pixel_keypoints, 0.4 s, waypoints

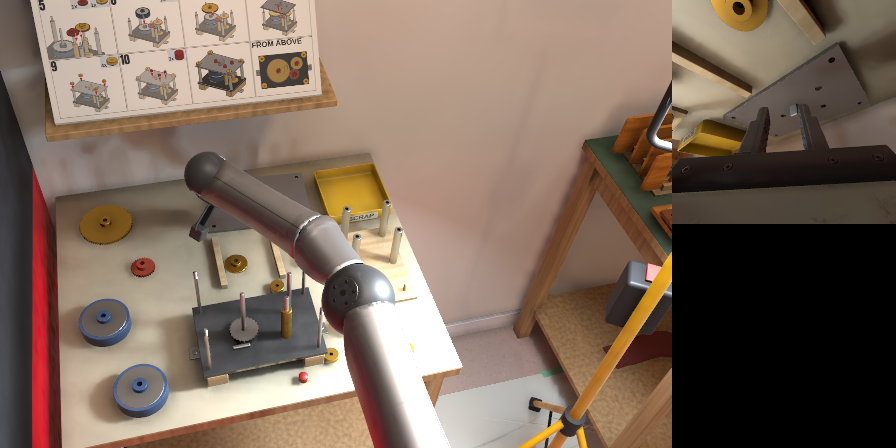R -176 -29 1405, 14 23 96, -91 -34 22, 32. Base. Camera 1100, 6 -66 -74

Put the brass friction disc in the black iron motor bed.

R372467477409521465395495476
